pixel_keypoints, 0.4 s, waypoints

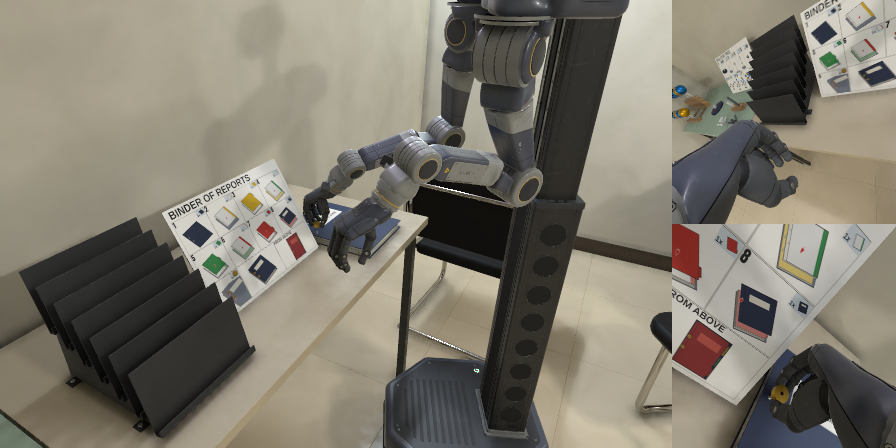R -60 -4 1454, 1 88 47, -87 -23 45, 17, tips 15 29 124, 21 62 125, 4 60 125, -13 56 121, -28 58 109. L 34 71 935, 1 88 47, 99 -9 14, 20, tips 15 -29 124, 21 -64 126, 4 -64 125, -12 -65 122, -28 -67 109. Base. Camera 739, -1 -88 -47

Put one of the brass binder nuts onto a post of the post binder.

R479451506483505508477503503t500510498i499495499m500496499r500501500l500501500 L516470500525550500508552500t500500500i500500500m500500500l500500500 B500500500
